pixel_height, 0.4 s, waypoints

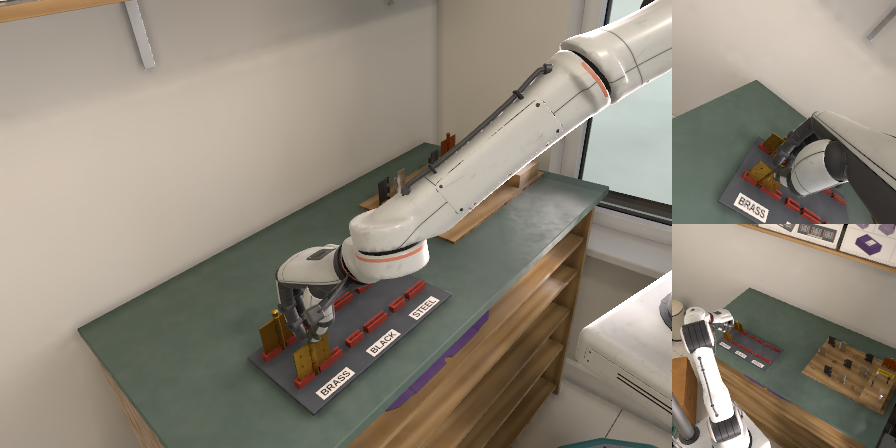R -102 554 594, -9 99 11, -69 -15 71, 0, tips 23 59 176, 33 79 178, 8 79 177, -14 61 80, -31 60 72. Base. Camera 671, -6 51 86, 99 11 0

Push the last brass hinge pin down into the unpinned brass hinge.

R311335105499500500500t500513495i499495498m500494497r500500500l501499500 B500500500
